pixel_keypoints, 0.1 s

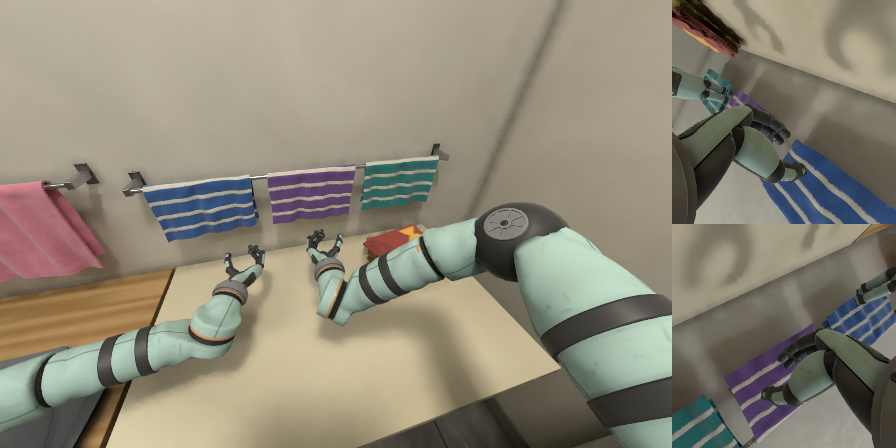R -15 32 587, 37 -64 67, -90 -7 43, 39, tips 13 14 105, 18 65 105, 4 65 106. L -237 74 555, -56 -58 59, -79 17 -59, 39, tips 12 -14 104, 18 -65 105, 3 -66 105. Base. Head 0 23. Camera 1286, 0 -80 -60

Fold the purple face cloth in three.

R479570528508515508487514520t500500500i500500500m500500500 L427597523395544501422537516t500500500i500500500m500500500 B500500500 E499500
